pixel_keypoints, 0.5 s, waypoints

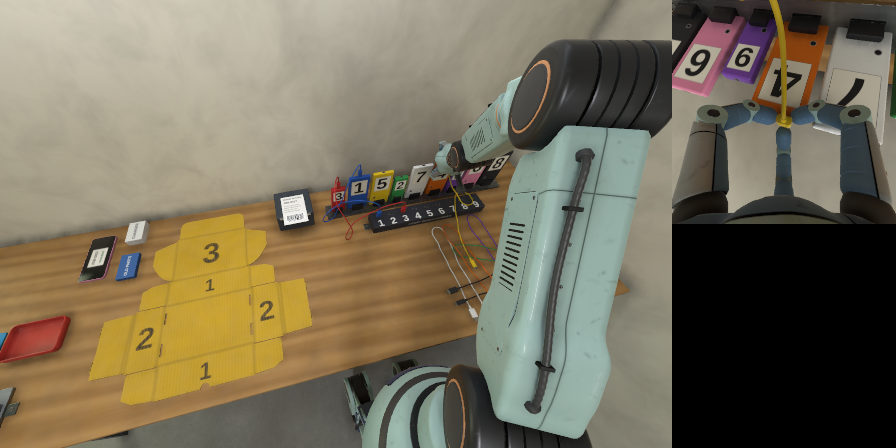R 353 -200 843, 15 -14 98, -96 -25 11, 17, tips 0 -17 131, 15 9 132, -14 8 131. Base. Camera 1509, 0 -58 -81

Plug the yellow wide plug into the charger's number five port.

R626406505608411509602406500t500500501i500500500m505500500 B500500500
